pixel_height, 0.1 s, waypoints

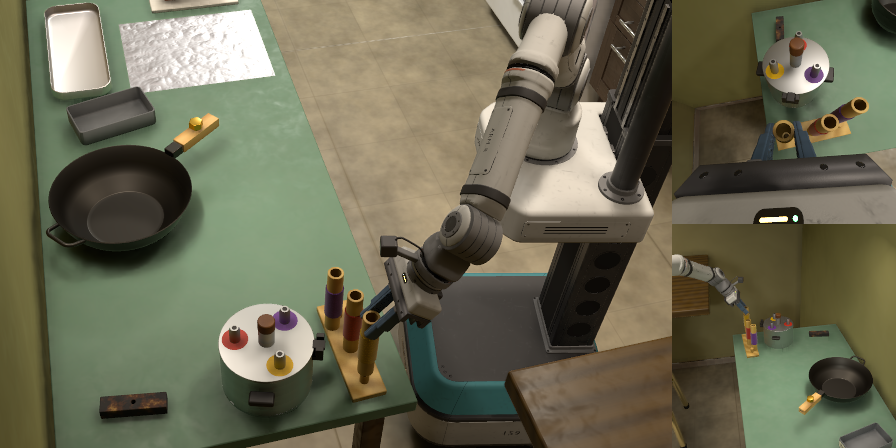R 106 1079 818, -57 82 -9, -17 -1 99, 25. Camera 1250, 3 72 69, 100 -5 0

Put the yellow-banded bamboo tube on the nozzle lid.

R355296245500501499475
